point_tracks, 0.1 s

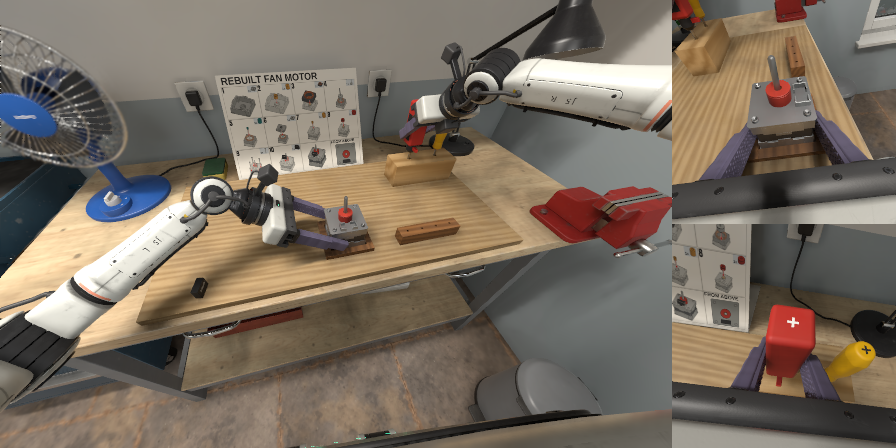R 211 -253 621, -16 -6 99, 97 -17 15, 42. L 0 13 517, 81 24 53, 23 70 -67, 82. Base. Camera 1331, 0 -69 -72
0: (437.8, 113.0, 0.503)
1: (400.8, 132.8, 0.616)
2: (421.4, 130.3, 0.625)
10: (287.0, 215.4, 0.453)
11: (340.7, 245.7, 0.483)
12: (330.3, 214.0, 0.551)
base: (0.000, 0.000, 0.000)

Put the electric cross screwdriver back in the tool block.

0: (437.7, 112.9, 0.502)
1: (396.7, 133.2, 0.614)
2: (425.1, 129.9, 0.627)
10: (286.9, 215.6, 0.453)
11: (342.0, 249.3, 0.476)
12: (329.4, 211.3, 0.558)
